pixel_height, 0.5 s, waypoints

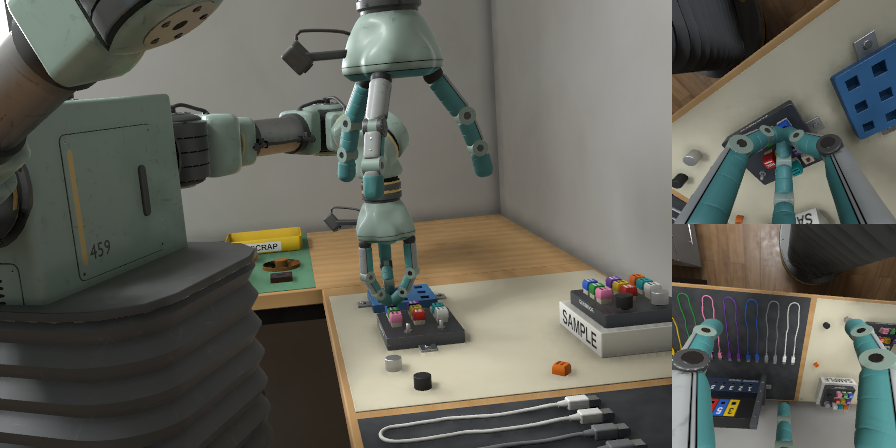R 55 87 726, 0 100 0, 36 0 93, 142, tips 0 -82 147, 71 41 147, -71 41 147. L 57 322 1120, 1 100 0, -3 0 100, 0, tips 0 6 146, 6 -3 146, -5 -3 146. Base. Camera 374, -2 18 98, 100 9 0

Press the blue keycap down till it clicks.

R403172286500500500500 L390293054500500502563t500461464i457525444m543525443 B500500500
